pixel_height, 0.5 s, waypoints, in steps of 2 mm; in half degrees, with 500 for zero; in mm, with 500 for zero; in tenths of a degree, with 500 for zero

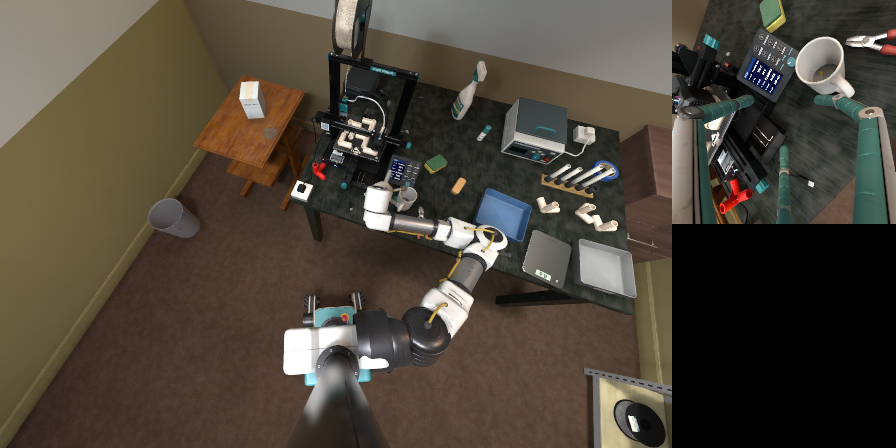R 214 906 516, 28 77 57, -25 63 -73, 103, tips 0 -58 199, 50 29 200, -50 29 199. Base. Camera 1786, 0 93 36, 100 0 0

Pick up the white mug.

R411187453448527504501t500500500i500500500m500500500 B500500500
